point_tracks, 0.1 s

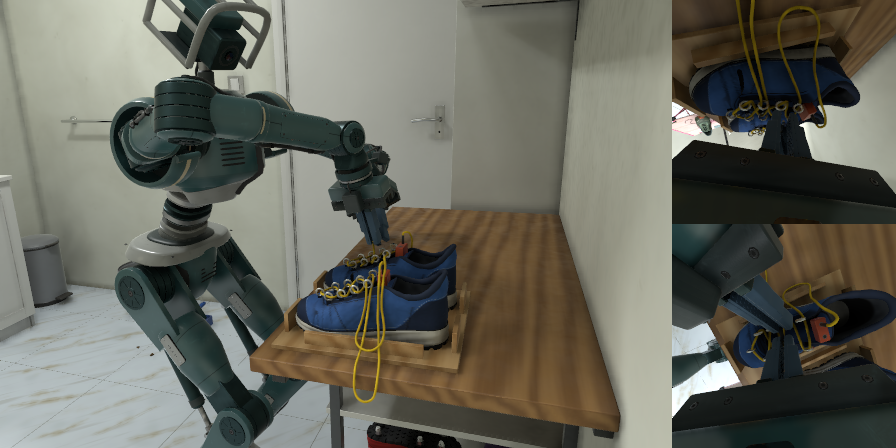R 74 26 1020, 28 87 40, 86 -5 -51, 4. L 90 26 1050, 14 82 -55, 76 -45 -47, 10. Base. Camera 435, -3 -96 -27
0: (356.1, 181.1, 0.972)
1: (366.8, 236.3, 1.026)
2: (377.6, 235.9, 1.014)
10: (368.7, 189.7, 1.116)
11: (385.2, 232.8, 1.043)
12: (373.3, 239.2, 1.057)
base: (0.000, 0.000, 0.000)

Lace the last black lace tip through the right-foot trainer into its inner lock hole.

0: (355.9, 181.1, 0.972)
1: (367.5, 236.2, 1.025)
2: (376.6, 235.9, 1.015)
10: (368.8, 189.8, 1.116)
11: (387.0, 231.7, 1.040)
12: (371.6, 240.1, 1.059)
